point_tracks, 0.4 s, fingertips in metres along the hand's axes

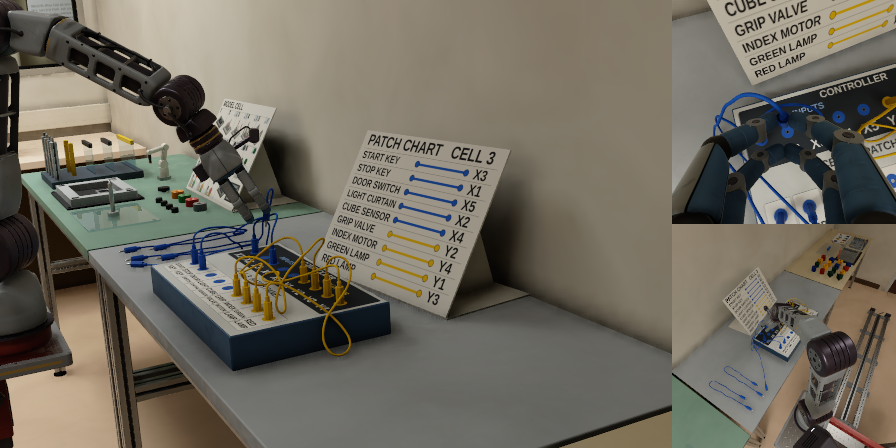R -153 -26 1686, 53 80 29, 19 22 -96, 8, tips 18 -12 147, 18 12 147, -18 6 146, -18 -6 145. Base. Camera 510, -6 -97 -23
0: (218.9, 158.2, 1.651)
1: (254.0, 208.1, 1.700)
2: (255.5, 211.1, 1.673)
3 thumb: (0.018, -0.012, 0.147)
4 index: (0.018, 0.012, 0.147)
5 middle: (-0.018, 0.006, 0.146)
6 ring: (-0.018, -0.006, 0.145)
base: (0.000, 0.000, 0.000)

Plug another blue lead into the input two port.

0: (219.2, 185.5, 1.658)
1: (258.3, 232.2, 1.703)
2: (259.4, 234.6, 1.683)
3 thumb: (0.018, -0.004, 0.144)
4 index: (0.018, 0.003, 0.144)
5 middle: (-0.018, -0.001, 0.143)
6 ring: (-0.018, 0.002, 0.142)
